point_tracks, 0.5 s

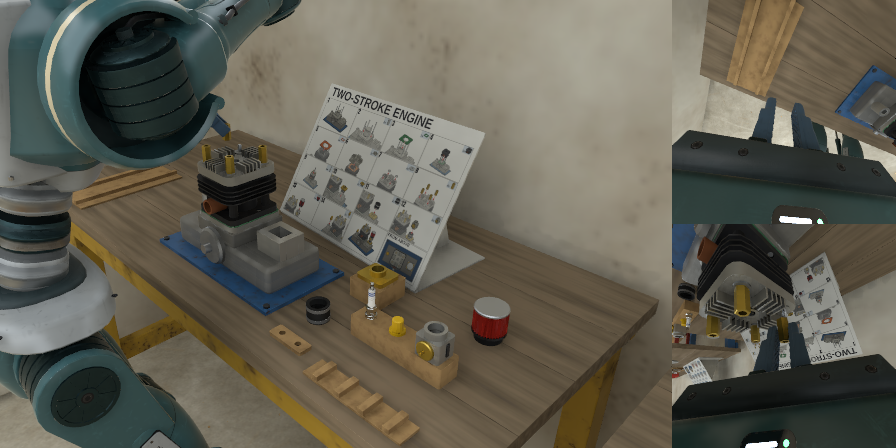R -210 -178 1139, 64 60 48, -23 -45 86, 13. L -482 -294 1335, 1 89 46, 83 25 -50, 22. Base. Camera 619, 0 -89 -46
0: (170.7, 79.3, 1.081)
1: (221.4, 128.8, 1.125)
2: (220.0, 123.1, 1.153)
10: (100.7, 28.6, 1.280)
11: (117.4, 87.5, 1.325)
12: (104.8, 84.9, 1.345)
base: (0.000, 0.000, 0.000)

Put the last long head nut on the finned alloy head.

0: (184.0, 82.9, 1.091)
1: (233.3, 130.8, 1.140)
2: (232.4, 127.3, 1.157)
10: (100.7, 28.6, 1.280)
11: (117.5, 87.5, 1.325)
12: (104.8, 84.9, 1.345)
